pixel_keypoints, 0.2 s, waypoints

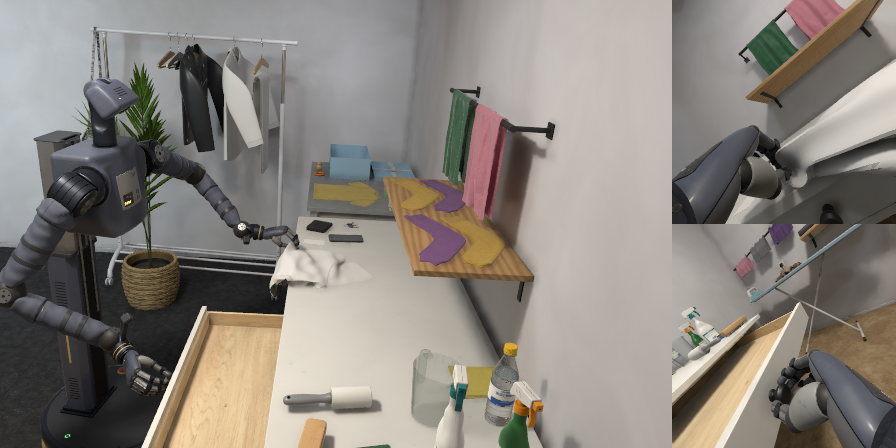R -486 440 1617, 92 37 14, 0 35 -94, 24, tips 15 31 123, 22 69 125, 4 72 126, -13 65 122, -28 67 109. L -173 98 2312, 67 69 26, -74 63 24, 0, tips 16 -47 121, 21 -61 127, 5 -57 125, -13 -50 122, -28 -53 109. Base. Camera 1042, 6 -93 -35

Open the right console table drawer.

R287707500329723496326733504t505535483i498479493m501485494r500500500l500500500 L437504500455536500459532500t506468479i498530486m500513494r500500500l500500500 B500500500
